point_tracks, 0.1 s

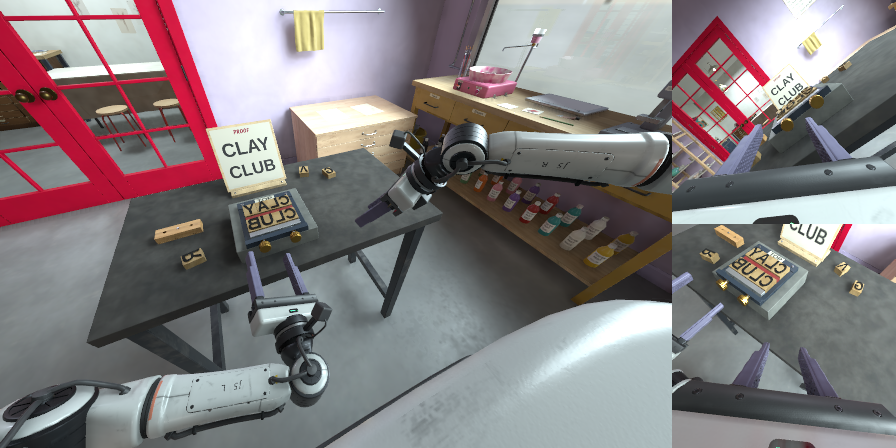R 79 -25 560, -47 36 81, 57 -57 59, 54. L -155 82 523, -42 -64 64, 77 12 63, 79. Base. Camera 495, 0 -72 -70
0: (400.6, 190.3, 0.464)
1: (359.2, 221.6, 0.539)
2: (373.7, 205.4, 0.582)
10: (282.9, 302.9, 0.445)
11: (287.9, 258.8, 0.554)
12: (247.2, 257.8, 0.492)
base: (0.000, 0.000, 0.000)

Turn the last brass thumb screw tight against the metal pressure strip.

10: (282.7, 303.9, 0.430)
11: (287.8, 258.3, 0.538)
12: (245.6, 257.3, 0.475)
